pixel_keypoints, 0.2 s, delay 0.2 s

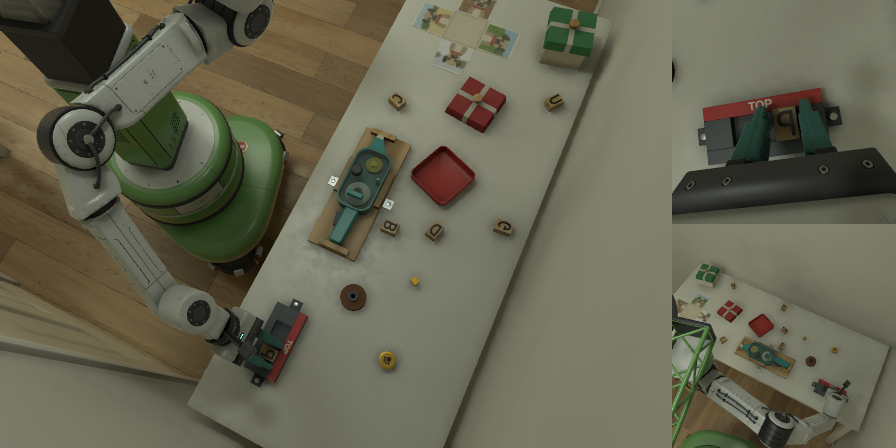R -134 262 1115, 56 50 66, -44 85 -27, 35. Base. Camera 1165, -7 -33 -94

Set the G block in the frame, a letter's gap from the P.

R403642471 B500500500
